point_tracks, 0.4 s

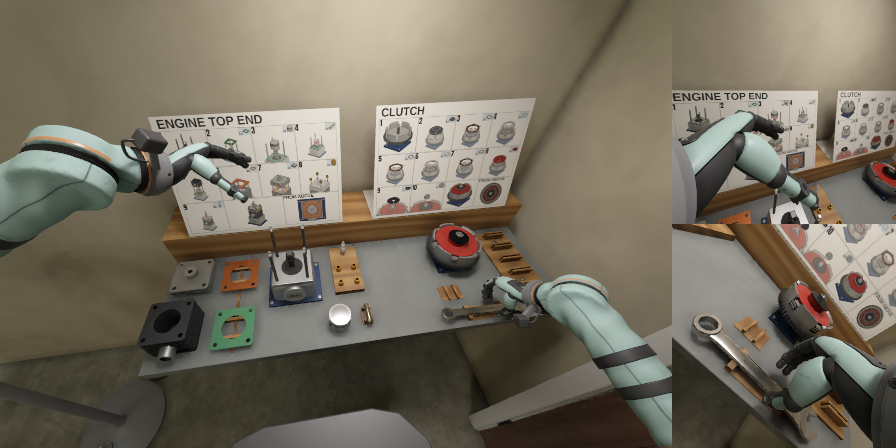R 388 196 631, 0 72 69, -14 -68 72, 34, tips 13 16 105, 20 63 105, 5 62 105. L -155 -78 429, 76 32 57, 18 73 -66, 81, tips 13 10 103, 18 -89 104, 3 -89 105. Base. Camera 1447, 1 -70 -71
0: (516.8, 273.9, 0.548)
1: (499.3, 312.8, 0.612)
2: (486.6, 292.9, 0.650)
3: (0.013, 0.016, 0.105)
4: (0.020, 0.063, 0.105)
5: (0.005, 0.062, 0.105)
10: (160.0, 140.0, 0.361)
11: (240.3, 196.3, 0.396)
12: (243.7, 159.2, 0.462)
13: (0.013, 0.010, 0.103)
14: (0.018, -0.089, 0.104)
15: (0.003, -0.089, 0.105)
base: (0.000, 0.000, 0.000)

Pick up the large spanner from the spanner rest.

0: (512.8, 278.3, 0.561)
1: (496.2, 316.1, 0.624)
2: (483.7, 296.2, 0.664)
3: (0.013, 0.017, 0.105)
5: (0.006, 0.062, 0.105)
10: (159.8, 140.0, 0.361)
11: (240.2, 196.3, 0.396)
12: (243.6, 159.2, 0.462)
